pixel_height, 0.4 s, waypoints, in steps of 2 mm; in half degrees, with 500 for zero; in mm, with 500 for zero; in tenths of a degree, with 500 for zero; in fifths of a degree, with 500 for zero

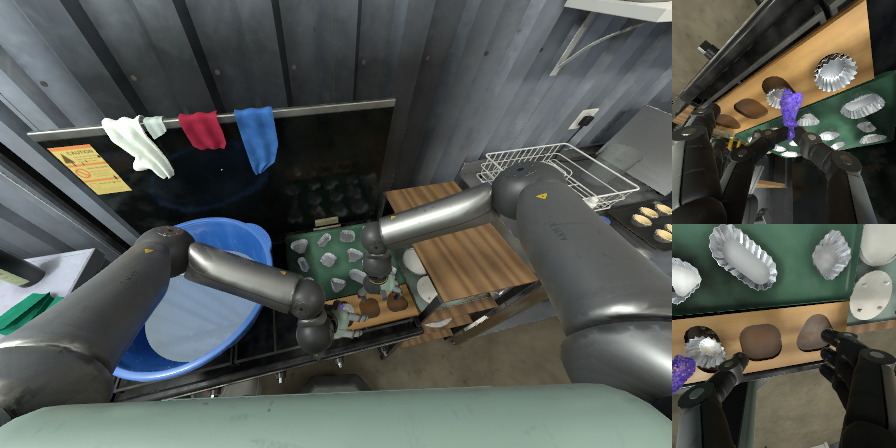R 144 727 298, 17 98 4, 96 -17 21, 84, tips 0 -51 145, 23 50 147, 0 50 146, -23 50 147. L 10 698 227, 22 86 45, -89 -1 46, 0, tips 0 17 145, 23 -78 145, 0 0 146, -23 -78 145. Base. Head -2 50. Camera 1523, 0 77 64, 100 0 0

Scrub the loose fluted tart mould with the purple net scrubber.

R378293398500500500501t500500500i500500500m500500501r500500500 L347306414500502500500t500486495i500500500m500519489r500501500 B500500500
